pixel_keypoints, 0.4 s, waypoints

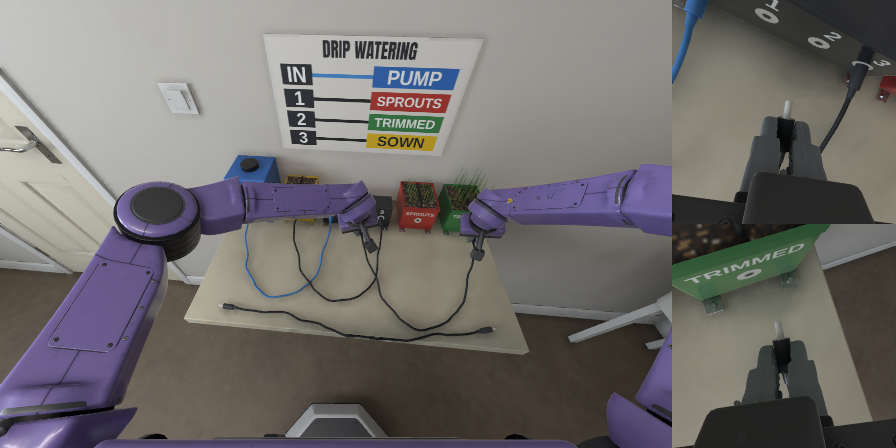R 401 39 723, 30 35 89, 94 5 -34, 12. L 71 17 722, 16 32 93, 97 -22 -10, 13. Base. Head 0 49. Camera 643, 0 -66 -75

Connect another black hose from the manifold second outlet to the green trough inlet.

R641491550628512541634511550 L520479590530500573524500575 B500500500 E500500
